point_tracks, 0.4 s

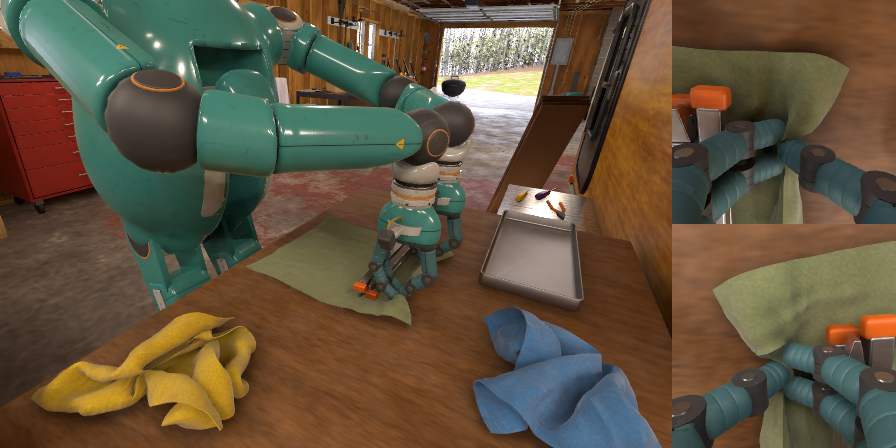R 99 103 559, -4 91 41, -86 -24 46, 0, tips 0 -5 141, 12 7 145, -12 6 144. L 173 56 666, -3 91 41, 86 23 -46, 0, tips 0 5 141, 12 -7 144, -12 -7 144. Base. Camera 1138, 3 -91 -41
0: (408.5, 218.3, 0.509)
1: (405.1, 291.3, 0.554)
2: (393.1, 287.0, 0.563)
3: (0.000, -0.005, 0.141)
4: (0.012, 0.007, 0.145)
5: (-0.012, 0.006, 0.144)
10: (438.0, 191.9, 0.617)
11: (433.7, 254.9, 0.662)
12: (423.2, 251.9, 0.671)
13: (0.000, 0.005, 0.141)
14: (0.012, -0.007, 0.144)
15: (-0.012, -0.007, 0.144)
base: (0.000, 0.000, 0.000)

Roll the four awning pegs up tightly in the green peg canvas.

0: (403.3, 207.7, 0.507)
1: (402.5, 282.4, 0.550)
2: (390.3, 278.7, 0.559)
3: (0.000, 0.006, 0.136)
4: (0.012, -0.005, 0.140)
5: (-0.012, -0.005, 0.139)
10: (434.4, 182.1, 0.616)
11: (432.2, 246.2, 0.659)
12: (421.6, 243.7, 0.668)
13: (0.000, -0.007, 0.135)
14: (0.012, 0.004, 0.140)
15: (-0.012, 0.004, 0.139)
